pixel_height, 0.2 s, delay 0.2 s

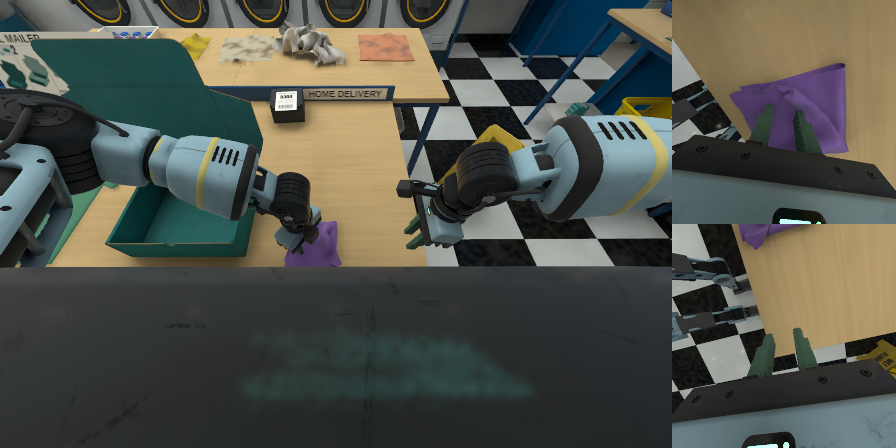R 169 449 223, -22 98 0, 2 0 100, 27. L -85 544 250, -1 100 0, 55 1 84, 29. Base. Head 0 60. Camera 561, 0 87 50, 100 0 0

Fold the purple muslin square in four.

R410237112 L303244013500500500494 B500500500
